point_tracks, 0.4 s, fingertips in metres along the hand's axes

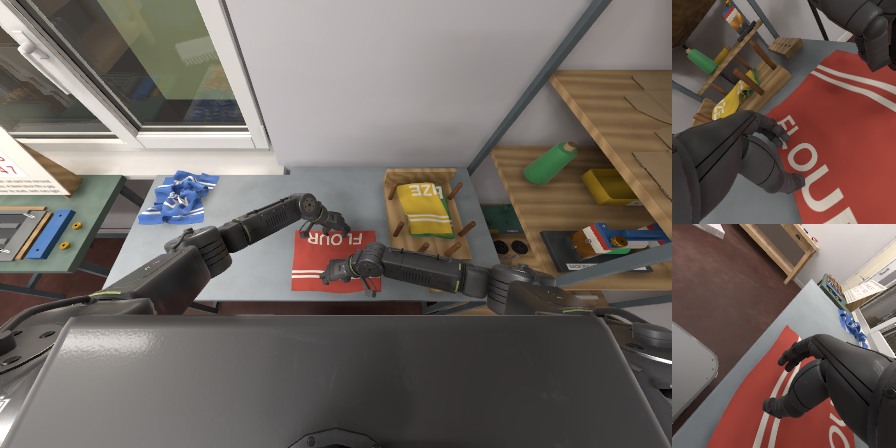R 1 183 724, 0 47 89, -100 0 0, 46, tips 13 10 104, 20 68 106, 5 68 105, -9 34 55, -18 33 50. L -2 37 802, 0 47 88, -100 0 0, 46, tips 13 -10 105, 20 -69 106, 5 -69 105, -8 -34 56, -18 -33 50. Base. Head 0 62. Camera 760, 0 -47 -88
0: (335.2, 269.2, 0.618)
1: (345.5, 279.7, 0.724)
2: (325.1, 279.6, 0.724)
3 thumb: (0.013, 0.010, 0.104)
4 index: (0.020, 0.068, 0.106)
5 middle: (0.005, 0.068, 0.105)
6 ring: (-0.009, 0.034, 0.055)
7 little: (-0.018, 0.033, 0.050)
10: (334.1, 216.7, 0.696)
11: (325.1, 233.2, 0.802)
12: (343.5, 233.3, 0.802)
13 thumb: (0.013, -0.010, 0.105)
14 index: (0.020, -0.069, 0.106)
15 middle: (0.005, -0.069, 0.105)
16 ring: (-0.008, -0.034, 0.056)
17 little: (-0.018, -0.033, 0.050)
base: (0.000, 0.000, 0.000)
head: (0.001, 1.081)

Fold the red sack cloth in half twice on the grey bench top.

0: (334.6, 272.9, 0.639)
1: (344.6, 282.6, 0.745)
2: (324.8, 282.6, 0.745)
3 thumb: (0.013, 0.010, 0.105)
4 index: (0.021, 0.068, 0.106)
10: (335.1, 221.0, 0.716)
11: (326.1, 236.5, 0.823)
12: (344.1, 236.5, 0.823)
15 middle: (0.006, -0.069, 0.105)
